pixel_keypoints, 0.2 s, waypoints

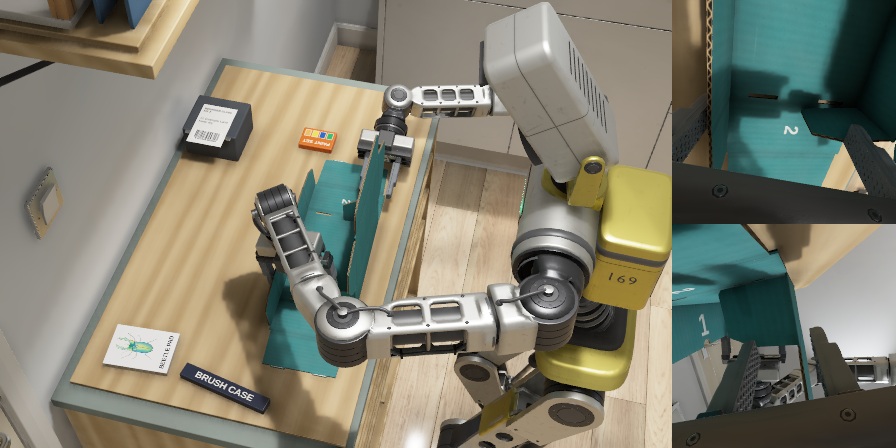R 81 -70 1836, -23 89 -39, 97 19 -15, 44. L -63 105 1692, 18 66 73, 95 8 -31, 110. Base. Camera 1452, 0 -63 -78

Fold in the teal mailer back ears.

R550338508518407509558421510 L452523502498590502433580501
